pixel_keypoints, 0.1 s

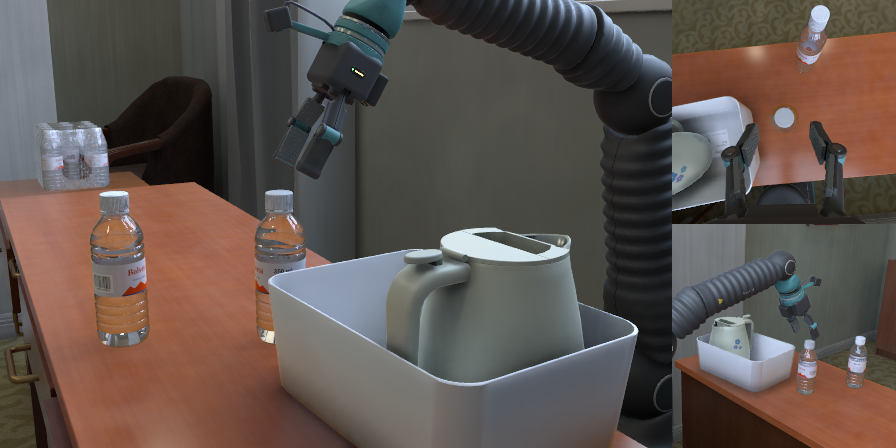R -42 -70 823, -46 89 2, -39 -22 89, 64. Camera 335, 0 -97 -24

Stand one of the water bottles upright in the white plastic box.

R507267501471422501446404500
